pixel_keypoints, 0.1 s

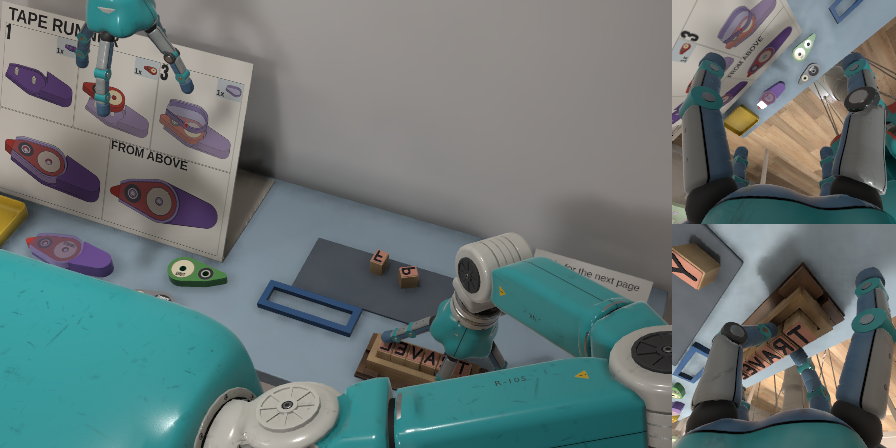R 144 183 1149, -16 63 76, -38 68 -63, 22, tips 0 -18 123, 82 0 119, 0 17 123, -84 0 118. L -251 -188 1091, 0 68 73, 94 25 -24, 126, tips 0 73 123, 73 0 123, 0 -73 123, -73 0 123. Camera 1809, 0 -68 -73

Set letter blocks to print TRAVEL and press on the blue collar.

R634633500614688501604729499t500498500i500500500m500502500r499500500 L281148500
